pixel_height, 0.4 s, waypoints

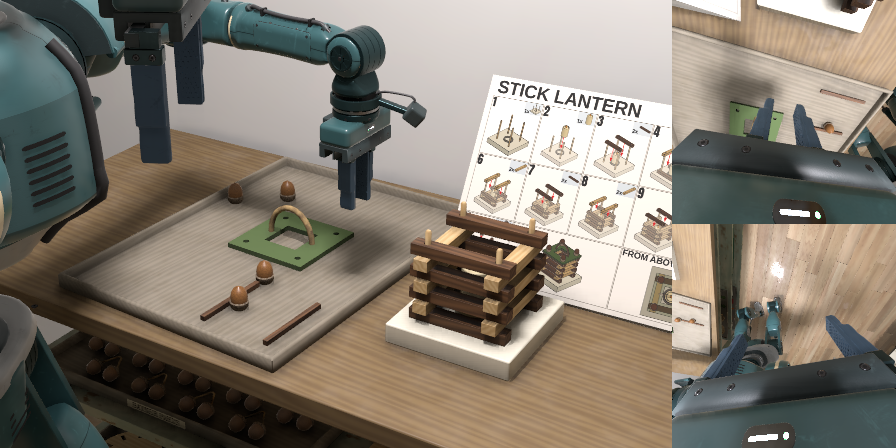R -123 293 784, 0 100 0, -8 0 -100, 110. L 22 655 1428, 0 100 0, -56 0 -83, 29. Base. Camera 799, 0 44 90, 100 1 0

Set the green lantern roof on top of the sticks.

R173115506500500500500 L294191096501503500500 B500500500
